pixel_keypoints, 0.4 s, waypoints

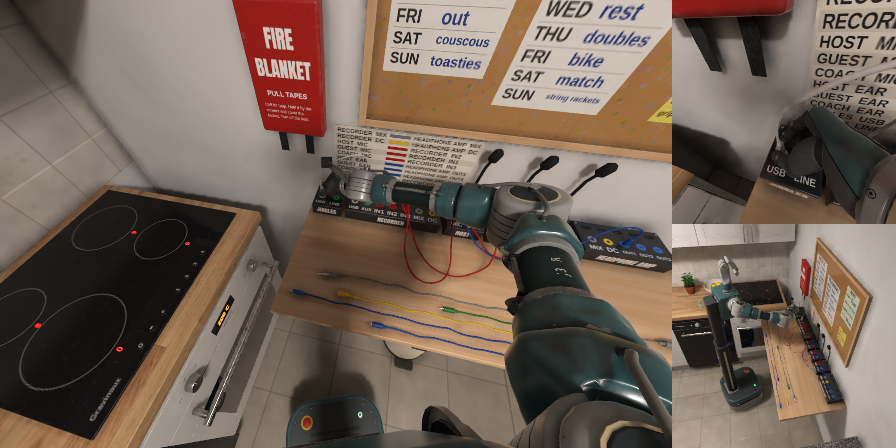R -41 -107 785, -61 37 70, 22 -77 59, 2, tips 18 35 123, 17 59 126, 7 45 63, -10 42 56, -22 42 51. Base. Head -7 52. Camera 1537, 0 -62 -78

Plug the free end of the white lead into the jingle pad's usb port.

R510421503486452507487448499t500527488i505470485m500500500r500500500l500500500 B500500500
